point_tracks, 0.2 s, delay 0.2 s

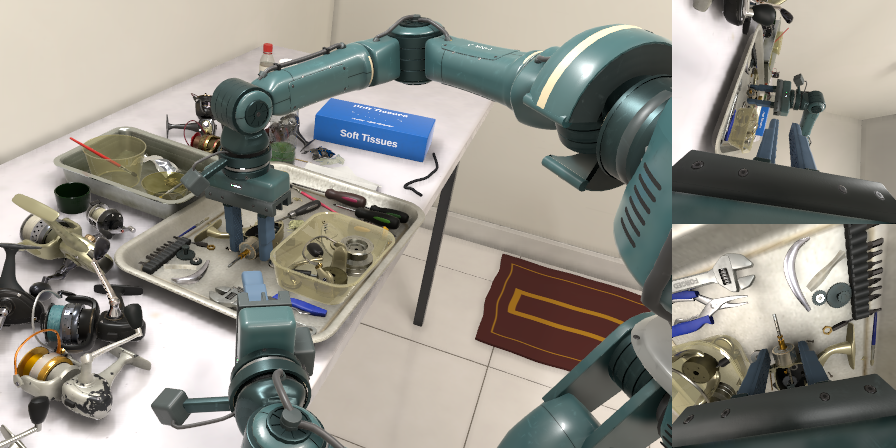R -121 32 924, -1 86 50, -88 -25 41, 40. L -87 70 671, -21 -51 83, 10 -86 -50, 16. Camera 530, 10 -86 -51
0: (245.1, 168.8, 0.863)
1: (267.8, 250.8, 0.911)
2: (233.1, 239.7, 0.936)
10: (265.4, 372.8, 0.572)
11: (251.9, 276.6, 0.662)
12: (250.5, 304.9, 0.681)

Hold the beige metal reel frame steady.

0: (245.2, 168.8, 0.863)
1: (256.0, 247.0, 0.920)
2: (244.4, 243.3, 0.928)
10: (265.6, 373.2, 0.572)
11: (251.9, 276.8, 0.662)
12: (250.5, 305.0, 0.681)
